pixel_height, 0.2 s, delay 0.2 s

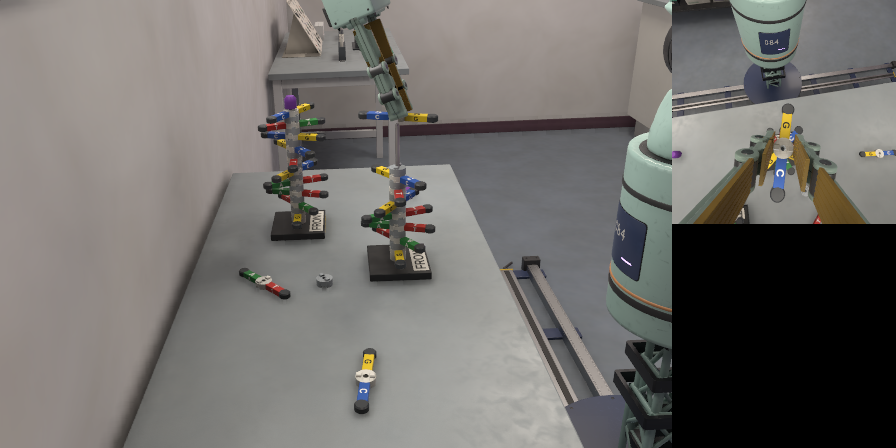R 99 308 1204, 35 93 -11, -31 0 -95, 31. Camera 645, -2 41 91, 100 4 0

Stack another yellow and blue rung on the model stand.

R396108326500500500489
